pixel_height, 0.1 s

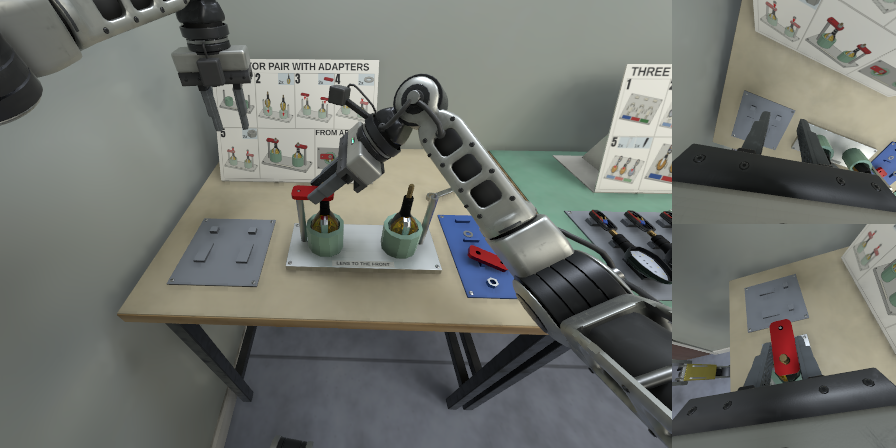R -32 276 373, -71 71 4, 6 0 100, 31. L -202 211 499, 0 100 0, 99 0 14, 39. Base. Head 8 44. Camera 423, 0 70 72, 100 0 0

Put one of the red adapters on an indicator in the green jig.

R317189145499500500513 L230122212 B500500500 E499500
